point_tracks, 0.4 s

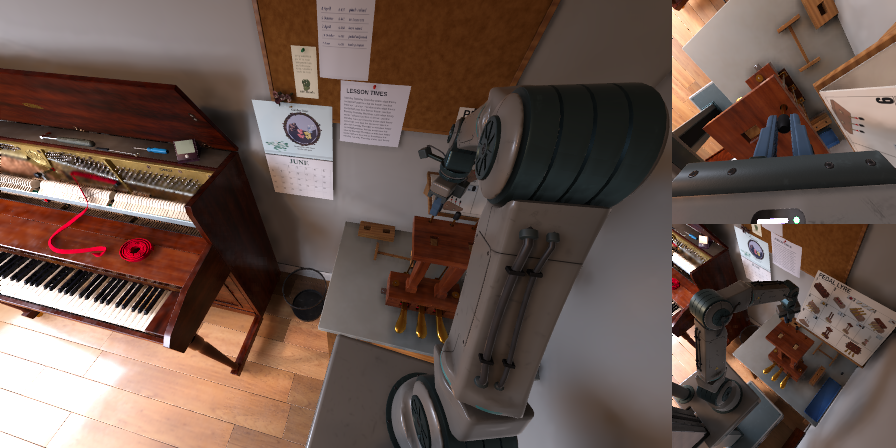R 288 -43 686, 0 65 76, 68 -56 48, 15. Base. Camera 920, 0 -65 -76
0: (450.8, 174.2, 0.595)
1: (432.6, 211.2, 0.678)
2: (438.4, 204.8, 0.694)
base: (0.000, 0.000, 0.000)

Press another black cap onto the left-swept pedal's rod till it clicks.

0: (449.3, 177.1, 0.602)
1: (432.7, 212.0, 0.689)
2: (436.1, 208.3, 0.698)
